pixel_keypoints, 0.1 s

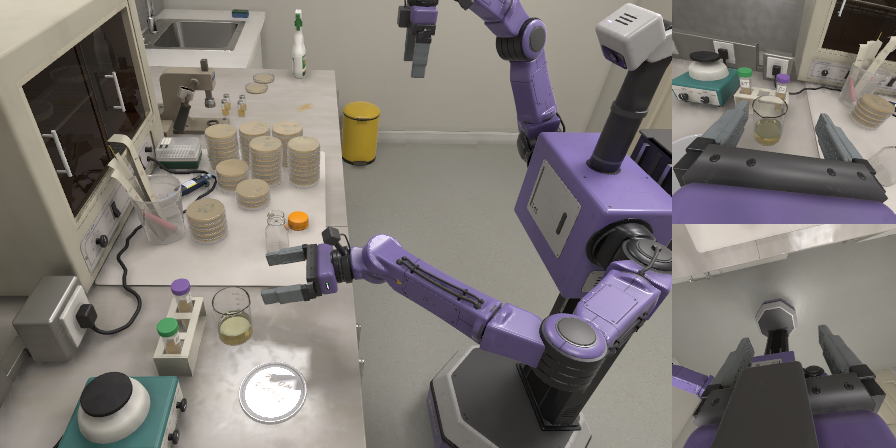R 173 -355 1020, -3 79 62, -3 -62 78, 94. L -122 100 874, -98 17 8, -4 -59 80, 94. Camera 1655, 3 -79 -62

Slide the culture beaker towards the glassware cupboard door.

R585172500 L498571503437563497437628501
